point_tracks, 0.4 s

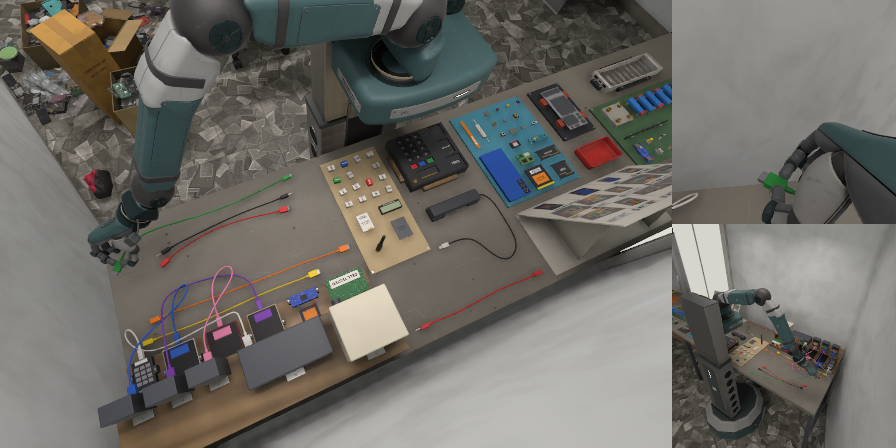R -485 91 770, -10 80 59, -99 -13 0, 5, tips 19 31 108, 18 56 110, 7 45 62. Base. Camera 1690, 3 -38 -93
0: (102.0, 220.5, 0.699)
1: (123.5, 264.6, 0.770)
2: (112.5, 263.2, 0.770)
3: (0.019, 0.031, 0.108)
4: (0.018, 0.056, 0.110)
5: (0.007, 0.045, 0.062)
base: (0.000, 0.000, 0.000)

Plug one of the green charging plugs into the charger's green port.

0: (114.4, 231.6, 0.638)
1: (140.3, 276.5, 0.712)
2: (130.4, 276.6, 0.711)
3: (0.018, 0.049, 0.095)
4: (0.024, 0.033, 0.091)
